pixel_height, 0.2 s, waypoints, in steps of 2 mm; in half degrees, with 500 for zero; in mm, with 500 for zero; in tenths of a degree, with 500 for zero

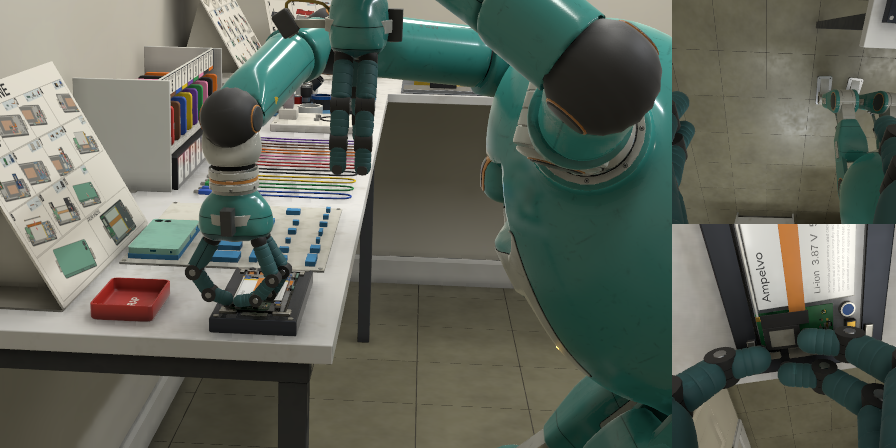R -109 462 1308, 4 100 0, 99 -4 -16, 10, tips 0 -17 131, 12 17 132, -12 3 129. L 24 213 1088, 0 100 0, 9 0 100, 126, tips 0 75 145, 12 -74 147, -12 -74 147. Base. Camera 1251, 1 26 96, 100 -2 0

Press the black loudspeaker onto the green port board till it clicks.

R239305394500500500505t500497500i500503500m500503500 L355142519 B500500500
